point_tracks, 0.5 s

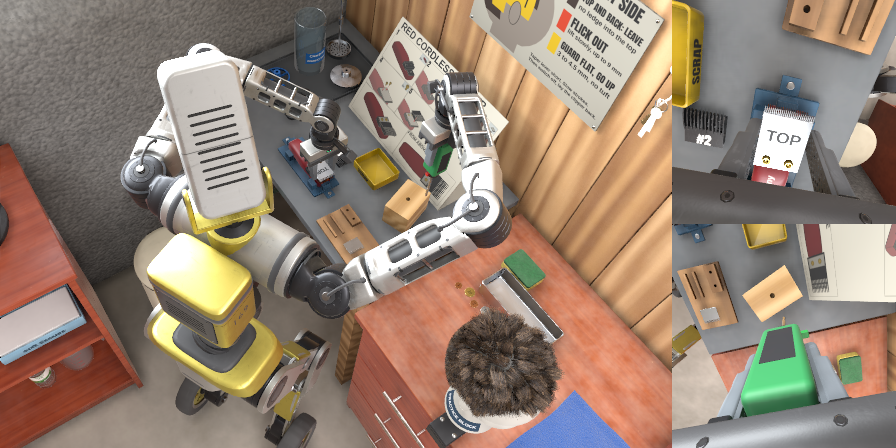R 228 -153 1410, -6 53 85, 84 -44 33, 42. L -34 -139 1636, -5 52 85, -83 45 -33, 45. Base. Camera 1383, 5 -53 -85
0: (448.8, 117.9, 1.309)
1: (426.6, 159.8, 1.400)
2: (448.4, 148.7, 1.420)
10: (323.2, 139.3, 1.534)
11: (311.0, 174.4, 1.626)
12: (332.1, 163.7, 1.647)
base: (0.000, 0.000, 0.000)

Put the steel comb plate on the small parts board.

0: (448.8, 117.8, 1.308)
1: (428.4, 158.8, 1.401)
2: (446.7, 149.4, 1.418)
10: (328.0, 163.9, 1.488)
11: (316.5, 197.8, 1.581)
12: (335.5, 188.5, 1.599)
